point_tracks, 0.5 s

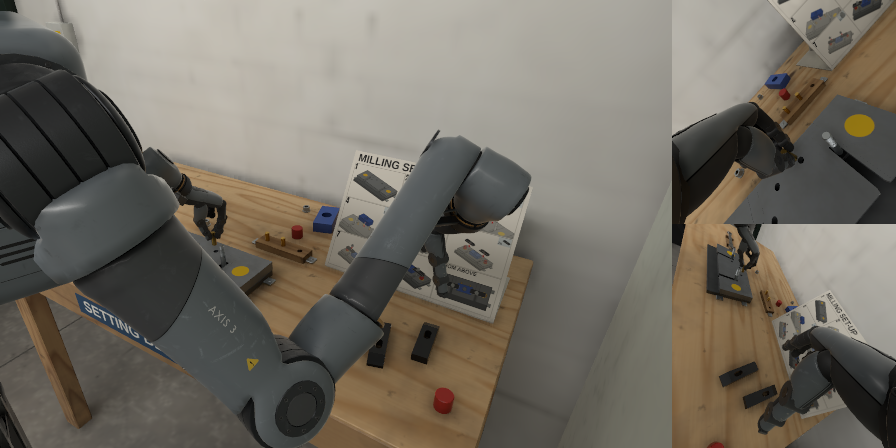R 146 74 726, -1 87 49, -32 -47 82, 96, tips 17 -13 122, 29 106 123, 6 107 125, -18 107 121. L -300 22 1063, -2 87 50, -71 34 -62, 3, tips 16 -36 124, 24 -54 125, 6 -55 124, -14 -42 57. Base. Camera 637, 2 -87 -49
0: (431.8, 202.9, 0.667)
1: (441.1, 287.9, 0.678)
2: (406.9, 249.3, 0.773)
3: (0.017, -0.013, 0.122)
4: (0.029, 0.106, 0.123)
5: (0.006, 0.107, 0.125)
6: (-0.018, 0.107, 0.121)
10: (205.8, 187.3, 1.003)
11: (207.9, 233.5, 1.056)
12: (216.0, 230.3, 1.070)
13: (0.016, -0.036, 0.124)
14: (0.024, -0.054, 0.125)
15: (0.006, -0.055, 0.124)
16: (-0.014, -0.042, 0.057)
base: (0.000, 0.000, 0.000)

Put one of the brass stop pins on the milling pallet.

0: (431.9, 202.9, 0.667)
1: (441.3, 287.9, 0.678)
2: (407.1, 249.4, 0.774)
10: (207.2, 196.7, 1.013)
11: (209.7, 241.9, 1.067)
12: (216.8, 239.0, 1.079)
13: (0.018, -0.044, 0.121)
14: (0.023, -0.048, 0.123)
15: (0.006, -0.051, 0.122)
16: (-0.013, -0.042, 0.057)
